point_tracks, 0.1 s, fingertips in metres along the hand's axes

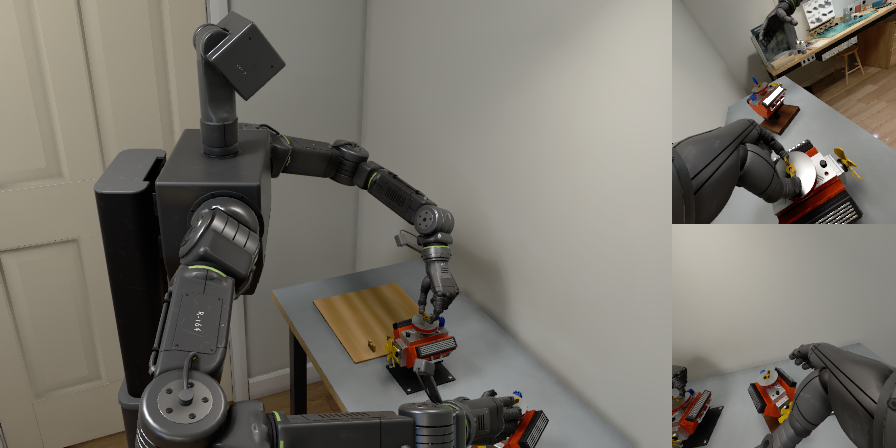R 202 271 943, -3 15 99, 100 0 3, 81, tips 12 -21 97, 17 101 98, 3 101 98, -11 101 96, -23 96 79. L 195 194 1339, -27 90 34, -41 -42 81, 15, tips 13 -20 104, 13 -58 105, 5 -37 53, -9 -36 47, -18 -35 42. Base. Camera 940, 2 -89 -45
0: (490.2, 414.8, 0.824)
1: (435.3, 402.6, 0.942)
2: (501.5, 402.2, 0.945)
3 thumb: (0.012, -0.021, 0.097)
4 index: (0.017, 0.101, 0.098)
5 middle: (0.003, 0.101, 0.098)
6 ring: (-0.011, 0.101, 0.096)
7 little: (-0.023, 0.096, 0.079)
10: (444.5, 264.2, 1.298)
11: (421.9, 309.2, 1.353)
12: (430.4, 317.9, 1.325)
13 thumb: (0.013, -0.020, 0.104)
14 index: (0.013, -0.058, 0.105)
15 middle: (0.005, -0.037, 0.053)
16 ring: (-0.009, -0.036, 0.047)
17 little: (-0.018, -0.035, 0.042)
base: (0.000, 0.000, 0.000)

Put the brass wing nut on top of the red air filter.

0: (490.5, 414.8, 0.825)
1: (435.5, 402.7, 0.942)
2: (501.7, 402.3, 0.945)
3 thumb: (0.012, -0.021, 0.098)
4 index: (0.017, 0.100, 0.098)
5 middle: (0.003, 0.100, 0.099)
6 ring: (-0.011, 0.101, 0.095)
7 little: (-0.024, 0.098, 0.078)
10: (443.7, 264.9, 1.298)
11: (421.6, 309.5, 1.354)
12: (430.5, 318.8, 1.324)
13 thumb: (0.013, -0.018, 0.104)
14 index: (0.013, -0.060, 0.105)
15 middle: (0.005, -0.037, 0.054)
